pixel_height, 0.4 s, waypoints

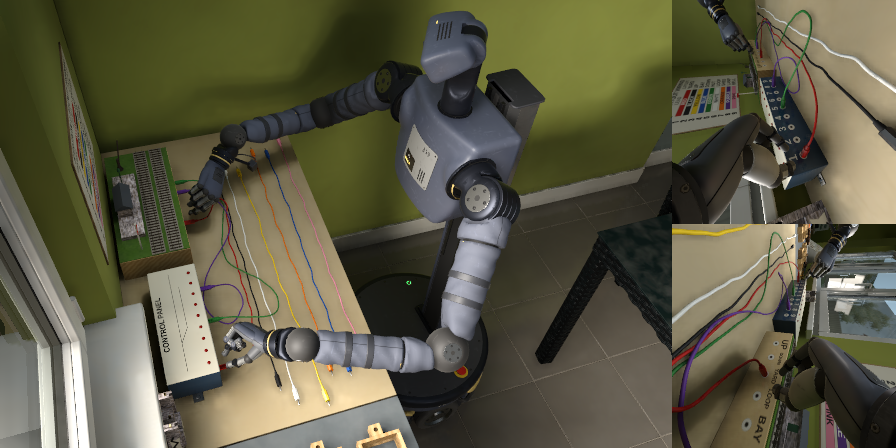R -329 1331 1193, -73 64 -24, 26 -7 -96, 6, tips 15 32 124, 15 63 126, 7 44 64, -10 42 57, -22 41 52. L -180 1335 737, -71 64 -30, 38 -1 -92, 7, tips 15 -31 124, 15 -63 126, 7 -45 66, -10 -40 59, -22 -40 53. Base. Camera 1413, 4 76 65, 100 -5 0

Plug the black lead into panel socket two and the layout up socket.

R198177101498545497502t500499501i500500500m500499508r500499508l501499506 L238353097506453500501t500501500i500500500m499501508r500500505l501501505 B500500500
